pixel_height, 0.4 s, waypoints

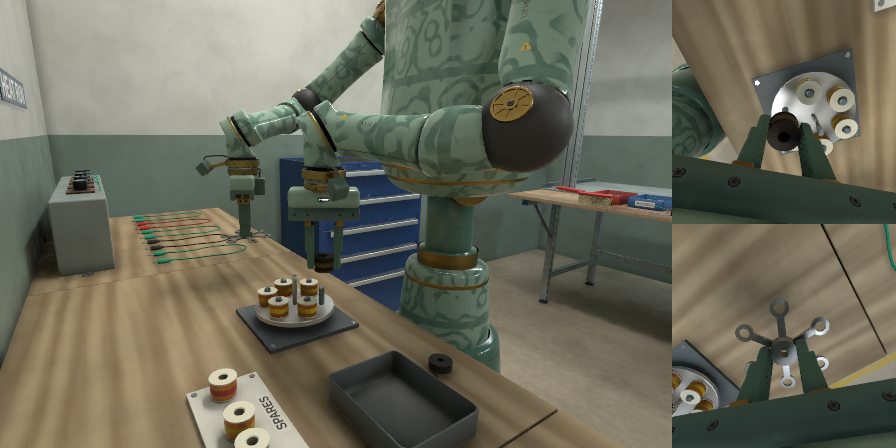R -197 209 829, -1 100 0, -16 0 99, 27. L -19 209 616, 0 100 0, -100 0 -3, 32. Base. Camera 320, 0 23 97, 100 -1 0

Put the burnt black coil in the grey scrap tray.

R245228111500500500473 L366302104500500500468
